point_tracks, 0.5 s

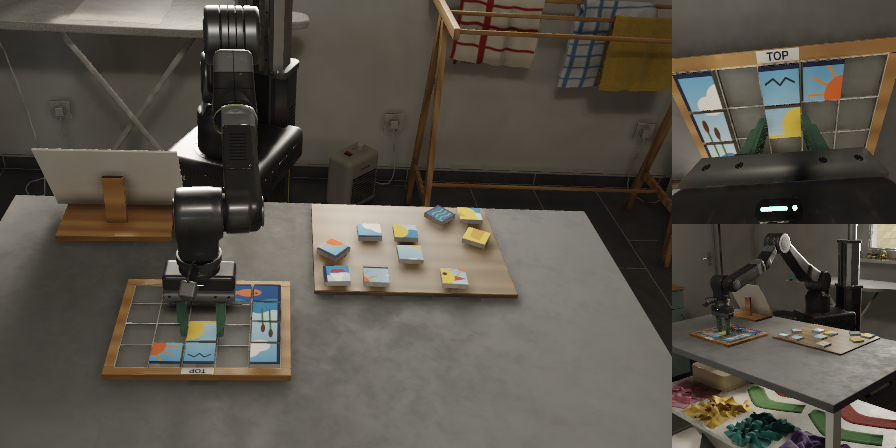R -221 171 1238, -6 84 55, -100 -2 -8, 47. Base. Camera 862, 6 -83 -55
0: (198.6, 267.9, 1.173)
1: (221.9, 326.5, 1.241)
2: (180.6, 326.1, 1.235)
base: (0.000, 0.000, 0.000)

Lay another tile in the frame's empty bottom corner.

0: (198.4, 265.7, 1.170)
1: (226.4, 324.5, 1.239)
2: (175.8, 324.1, 1.232)
